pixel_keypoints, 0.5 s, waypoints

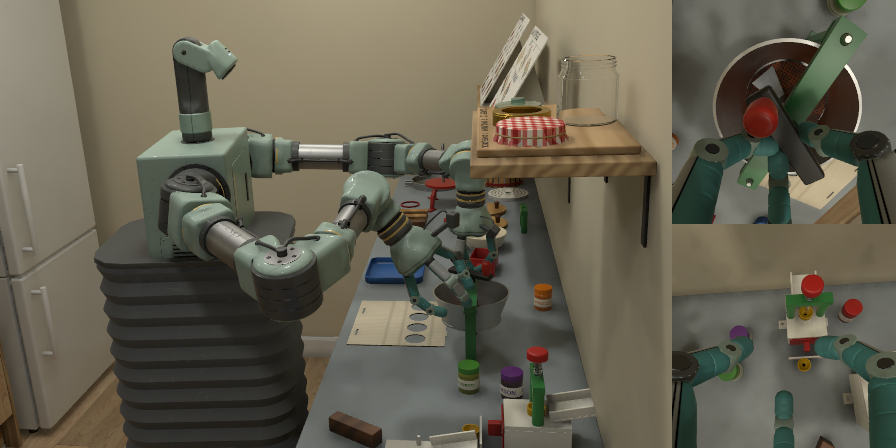R 212 129 1357, 67 73 11, -55 59 -59, 60, tips 0 -38 147, 33 19 147, -33 19 147. L 289 101 1654, 6 95 30, -64 27 -72, 14, tips 0 21 146, 6 -10 141, -6 -10 141. Base. Camera 800, -6 -95 -30

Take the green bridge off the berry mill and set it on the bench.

R576530509632582509608628509t500500500i500500500m500500500 L633460492628545491638537494t500467479i475521476m524521477 B500500500
